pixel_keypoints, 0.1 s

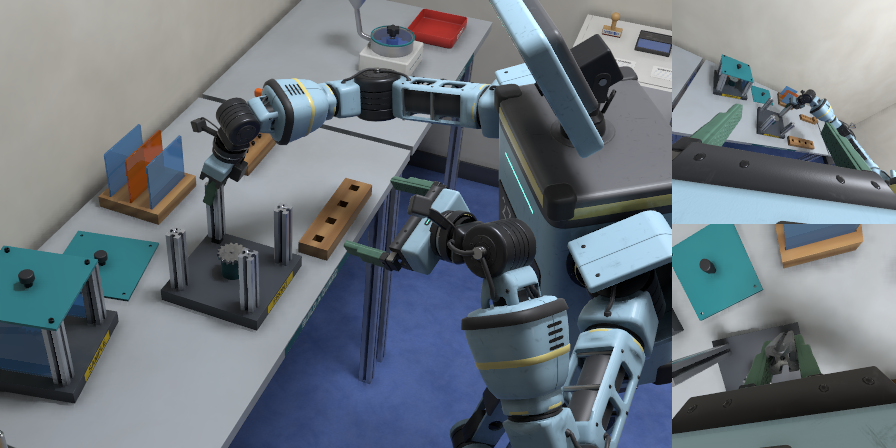R -259 -63 1955, -32 66 68, 38 -56 73, 30. L 58 -11 1300, -70 -20 68, 56 -75 35, 110. Base. Camera 1325, 3 -78 -62

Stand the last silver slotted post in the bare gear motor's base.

R391397502376460507380452496 L606513500 B500500500
